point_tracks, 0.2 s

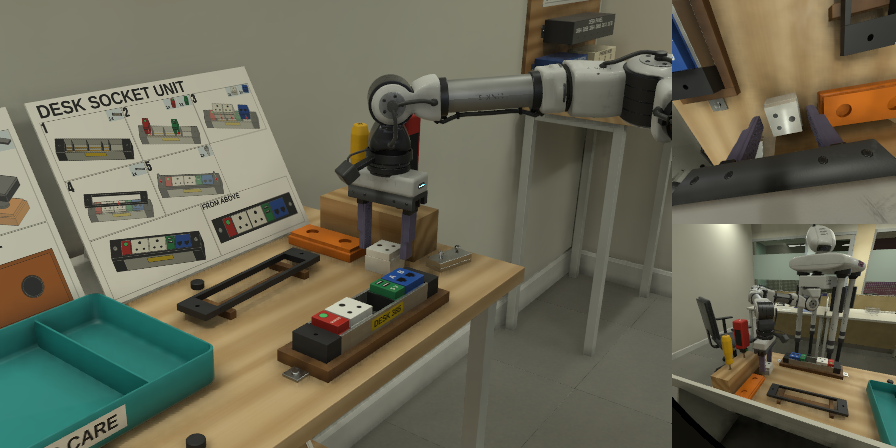R 76 32 1171, -1 93 36, -82 -21 53, 62. Base. Camera 1281, 1 -94 -35
0: (387.3, 168.8, 1.128)
1: (407.8, 250.2, 1.150)
2: (361.9, 238.0, 1.193)
base: (0.000, 0.000, 0.000)

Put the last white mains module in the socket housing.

0: (387.3, 168.9, 1.128)
1: (398.7, 247.9, 1.158)
2: (370.3, 240.3, 1.185)
